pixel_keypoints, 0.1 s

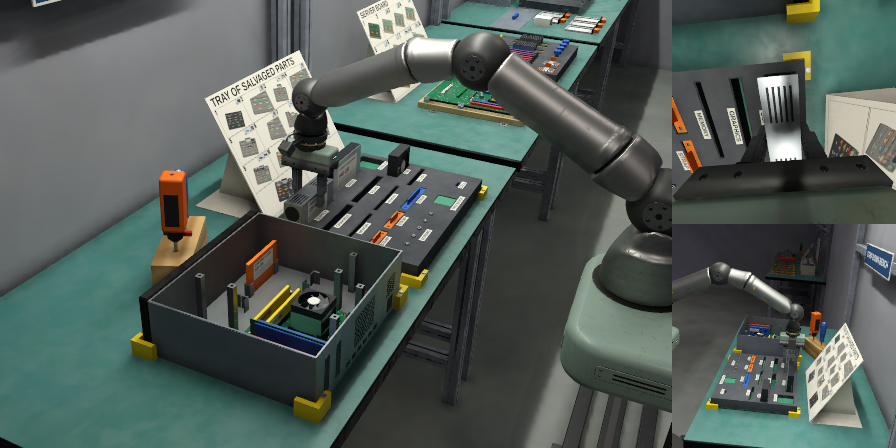R -57 -56 1587, -3 87 48, -90 -24 37, 43. Base. Camera 800, 3 -87 -49

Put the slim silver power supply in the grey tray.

R473382500488466499458455501 B500500500
